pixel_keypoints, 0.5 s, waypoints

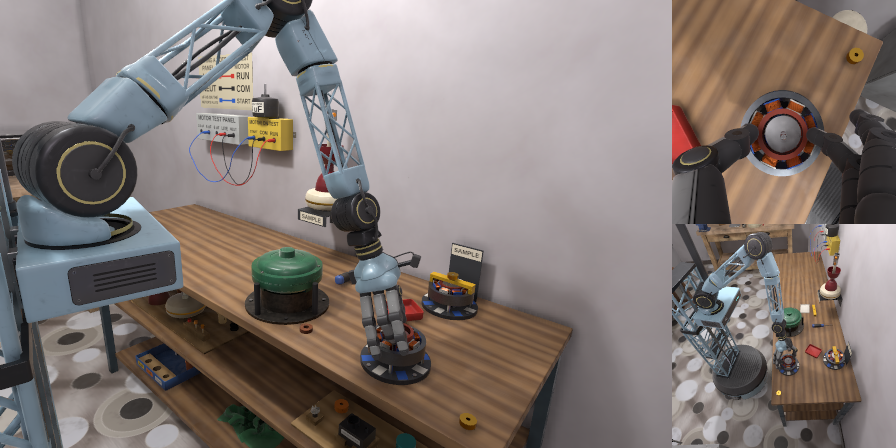R 138 231 930, 35 93 15, -31 26 -91, 65, tips 0 -47 176, 30 94 176, 0 41 178, -30 95 176. Base. Camera 583, 3 -96 -29

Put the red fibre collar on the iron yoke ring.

R542581500562636503556667496t500498500i500500500m500503500r500500500 B500500500
